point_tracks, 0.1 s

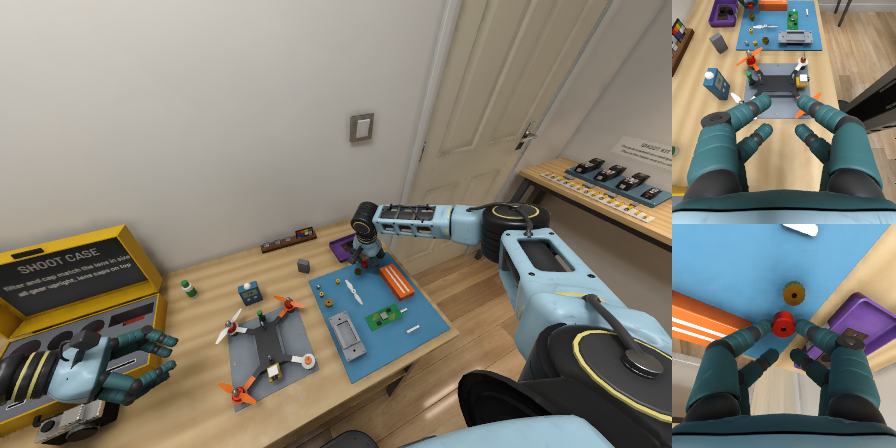R 108 119 764, 13 61 78, -81 -40 44, 21, tips 19 -19 131, 19 18 131, -19 14 129, -19 -14 130. L -319 252 417, 72 25 65, 41 61 -68, 26, tips 19 21 131, 19 -21 131, -19 -21 131, -19 21 131. Base. Camera 1456, 0 -75 -67
0: (365.9, 238.4, 0.670)
1: (371.9, 260.6, 0.755)
2: (361.5, 255.0, 0.773)
3: (0.019, -0.019, 0.131)
4: (0.019, 0.018, 0.131)
5: (-0.019, 0.014, 0.129)
6: (-0.019, -0.014, 0.130)
10: (67.2, 370.0, 0.339)
11: (162.1, 371.5, 0.402)
12: (164.9, 346.5, 0.433)
13: (0.019, 0.021, 0.131)
14: (0.019, -0.021, 0.131)
15: (-0.019, -0.021, 0.131)
16: (-0.019, 0.021, 0.131)
base: (0.000, 0.000, 0.000)

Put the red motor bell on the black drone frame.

0: (358.7, 246.5, 0.625)
1: (363.1, 267.1, 0.716)
2: (355.7, 264.1, 0.725)
3: (0.019, -0.014, 0.129)
4: (0.019, 0.011, 0.129)
5: (-0.019, 0.011, 0.129)
6: (-0.019, -0.011, 0.129)
10: (67.0, 370.2, 0.339)
11: (162.0, 371.6, 0.402)
12: (164.8, 346.6, 0.433)
15: (-0.019, -0.022, 0.131)
16: (-0.019, 0.022, 0.131)
